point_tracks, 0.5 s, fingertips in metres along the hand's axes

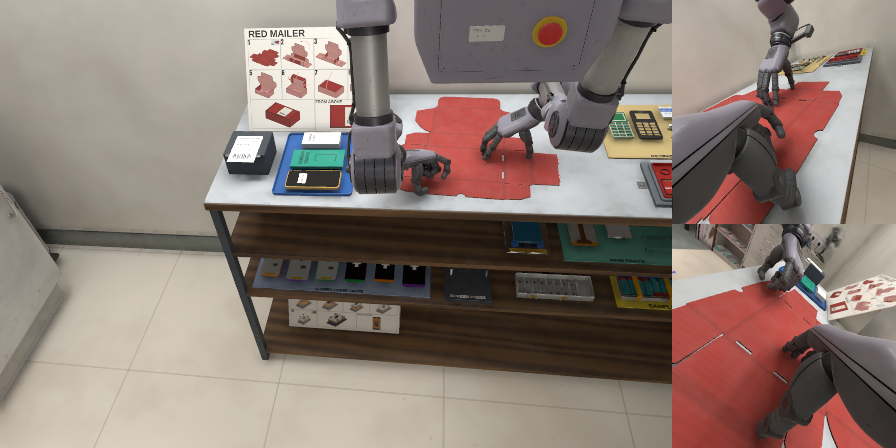R 469 -190 1496, 7 68 73, -99 -4 14, 96, tips 15 -10 123, 26 106 124, 5 107 125, -16 107 121, -40 103 103. L 261 -101 1436, 46 74 49, -72 63 -27, 28, tips 15 -16 109, 24 -76 110, 5 -44 74, -11 -40 66, -27 -38 60. Base. Camera 987, -9 -70 -71
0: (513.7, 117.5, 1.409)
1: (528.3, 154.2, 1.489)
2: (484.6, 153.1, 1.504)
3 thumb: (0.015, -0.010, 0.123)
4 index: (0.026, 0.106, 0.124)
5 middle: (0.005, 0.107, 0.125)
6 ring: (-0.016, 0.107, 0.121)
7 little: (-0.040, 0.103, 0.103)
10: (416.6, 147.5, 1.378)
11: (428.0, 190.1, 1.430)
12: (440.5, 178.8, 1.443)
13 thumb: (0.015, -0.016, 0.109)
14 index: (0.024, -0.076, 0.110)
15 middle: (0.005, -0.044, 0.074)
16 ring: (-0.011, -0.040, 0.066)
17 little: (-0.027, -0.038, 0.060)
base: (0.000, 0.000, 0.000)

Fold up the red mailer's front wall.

0: (512.0, 123.3, 1.416)
1: (527.1, 159.3, 1.492)
2: (487.1, 159.7, 1.509)
3 thumb: (0.014, -0.008, 0.123)
5 middle: (0.005, 0.097, 0.129)
10: (415.3, 150.8, 1.368)
11: (425.5, 192.8, 1.426)
12: (436.0, 181.0, 1.444)
13 thumb: (0.015, -0.017, 0.109)
14 index: (0.023, -0.076, 0.110)
15 middle: (0.005, -0.044, 0.075)
16 ring: (-0.011, -0.040, 0.065)
17 little: (-0.027, -0.037, 0.060)
